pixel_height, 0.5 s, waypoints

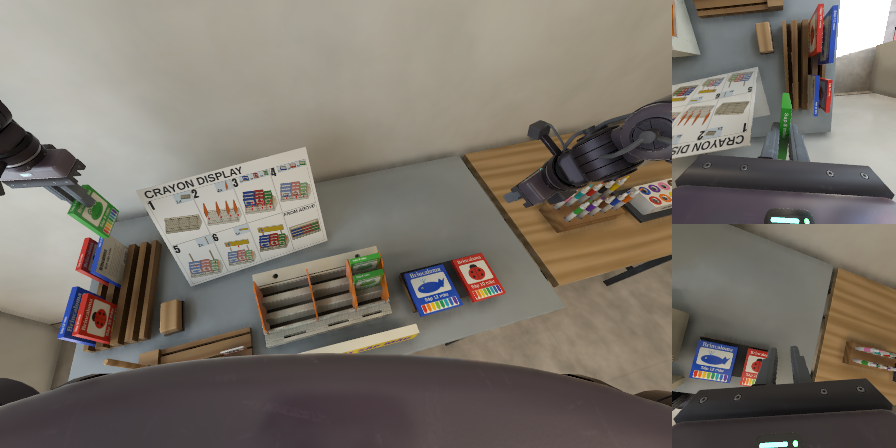R 399 478 385, 0 92 38, 82 -22 52, 18. L -528 454 347, 0 100 1, -100 0 -8, 12. Base. Head 0 57. Camera 768, 0 84 54, 100 0 0

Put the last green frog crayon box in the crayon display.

R514193291 L159214315504546498488 B500500500
